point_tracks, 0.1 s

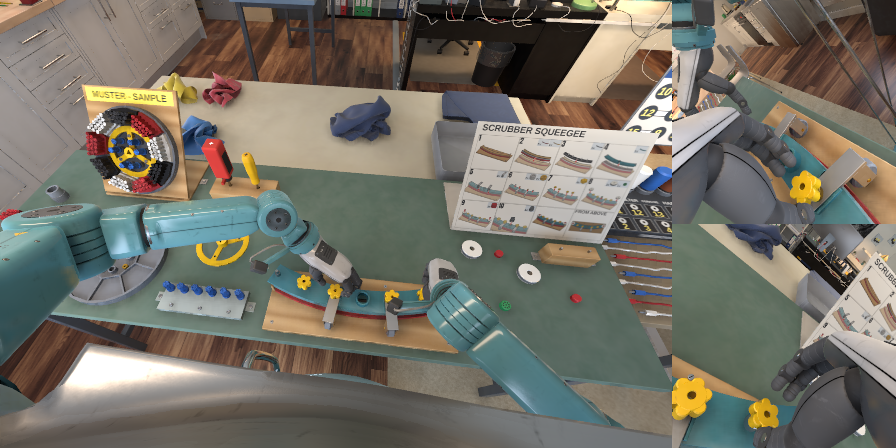R 196 144 594, 2 55 84, 36 -79 51, 38, tips 15 20 125, 24 73 126, 6 73 125. L -4 133 602, 4 59 81, -94 -26 23, 38, tips 15 -20 124, 23 -73 125, 7 -73 125. Base. Camera 682, 0 -58 -82
0: (444.0, 267.2, 0.493)
1: (423.9, 303.0, 0.579)
2: (429.0, 278.3, 0.608)
3: (0.015, 0.020, 0.125)
4: (0.024, 0.073, 0.126)
5: (0.006, 0.073, 0.125)
10: (330.3, 257.7, 0.505)
11: (320.6, 280.3, 0.609)
12: (345.6, 288.7, 0.596)
13: (0.015, -0.020, 0.124)
14: (0.023, -0.073, 0.125)
15: (0.007, -0.073, 0.125)
base: (0.000, 0.000, 0.000)

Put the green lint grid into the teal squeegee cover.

0: (455.0, 264.9, 0.486)
1: (433.3, 300.2, 0.574)
2: (437.4, 278.0, 0.600)
3: (0.015, 0.027, 0.124)
4: (0.024, 0.069, 0.125)
5: (0.006, 0.071, 0.125)
10: (330.3, 257.7, 0.505)
11: (320.7, 280.3, 0.609)
12: (345.7, 288.7, 0.596)
